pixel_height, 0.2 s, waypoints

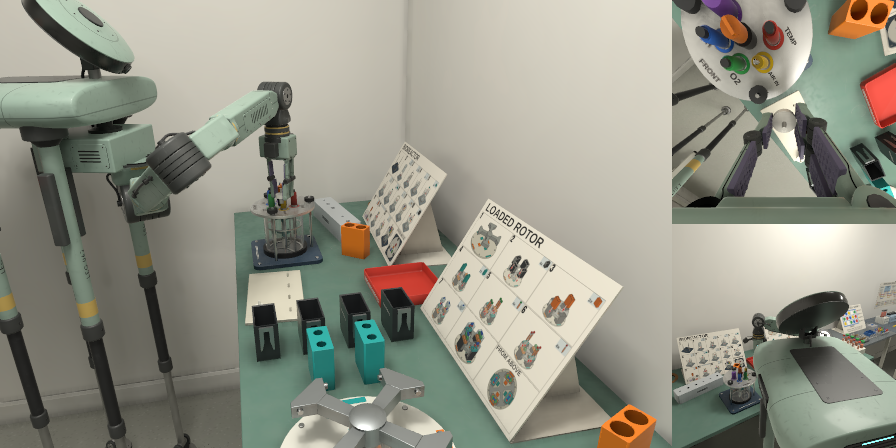R -157 392 1260, -1 100 -1, 93 0 -37, 28. Base. Camera 624, -1 36 93, 100 3 0

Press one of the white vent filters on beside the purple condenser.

R279175256500484500492 B500500500
